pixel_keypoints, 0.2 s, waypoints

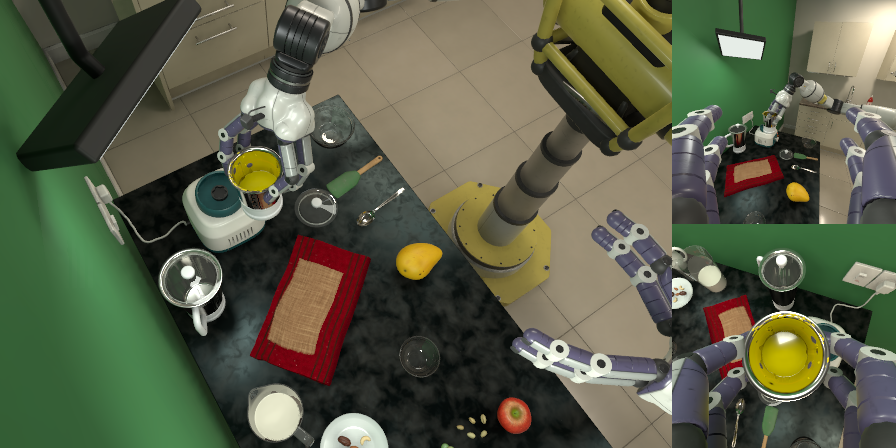R -172 -105 1158, -32 71 62, -79 -56 23, 87, tips 29 -55 233, 29 58 234, -29 55 234, -29 -52 233. L 359 93 781, -76 -58 30, 65 -70 29, 202, tips 29 117 235, 29 -117 234, -29 -117 234, -29 117 234. Camera 2122, 6 -43 -90

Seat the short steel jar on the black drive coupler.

R399342513401425513372391509t500515498i500469493m500473494r500523495 L810667500773513500696674500
